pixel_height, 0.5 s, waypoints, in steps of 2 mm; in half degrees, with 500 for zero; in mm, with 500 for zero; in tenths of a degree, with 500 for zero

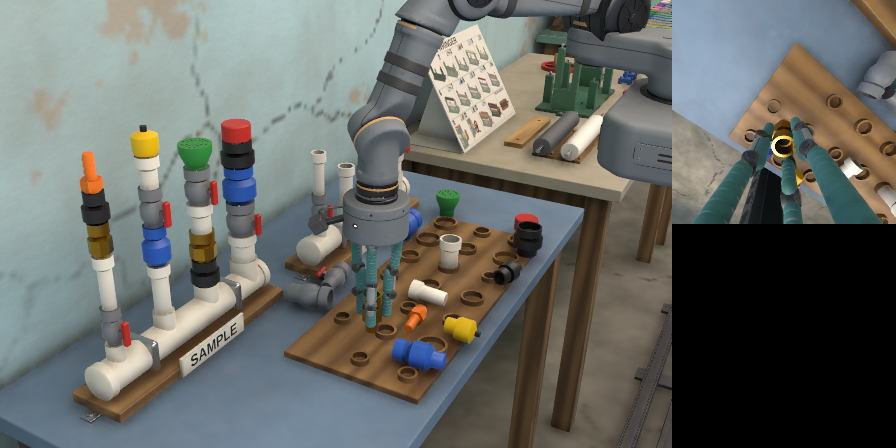R 60 651 1046, -1 100 0, -77 -1 64, 31. Base. Camera 1504, 0 43 90, 100 0 0

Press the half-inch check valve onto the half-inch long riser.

R372303432500500500470 B500500500
